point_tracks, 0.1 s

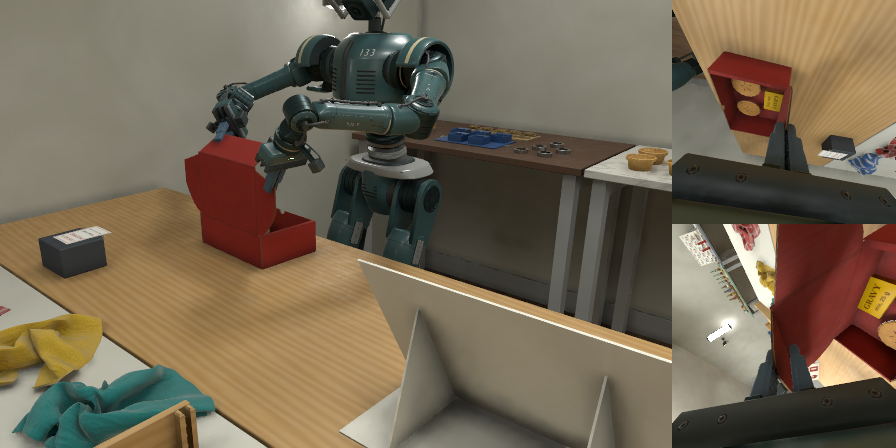R -298 -212 1587, -13 67 -73, 35 72 60, 17. L -148 -86 1390, -36 68 64, -73 23 -64, 2. Base. Camera 586, -1 -95 -32
0: (231.8, 116.5, 1.675)
1: (216.9, 135.7, 1.576)
2: (223.4, 147.0, 1.597)
10: (285.9, 145.3, 1.312)
11: (265.8, 186.3, 1.382)
12: (273.6, 184.4, 1.397)
base: (0.000, 0.000, 0.000)

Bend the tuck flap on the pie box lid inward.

0: (231.6, 115.9, 1.674)
1: (216.5, 134.5, 1.574)
2: (223.8, 147.0, 1.598)
10: (285.8, 145.4, 1.312)
11: (265.6, 186.2, 1.383)
12: (273.7, 184.3, 1.398)
